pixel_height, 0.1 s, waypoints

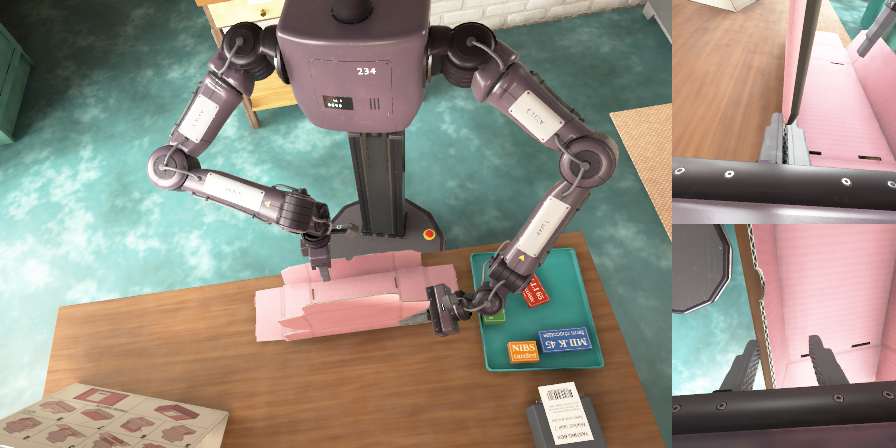R -171 1151 494, 2 98 -21, 9 -21 -97, 50. L 21 1153 350, -91 41 -7, -10 -4 99, 2. Base. Camera 1207, -11 88 47, 99 12 0

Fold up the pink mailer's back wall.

R324264073500500500505 L404319055499500500498 B500500500
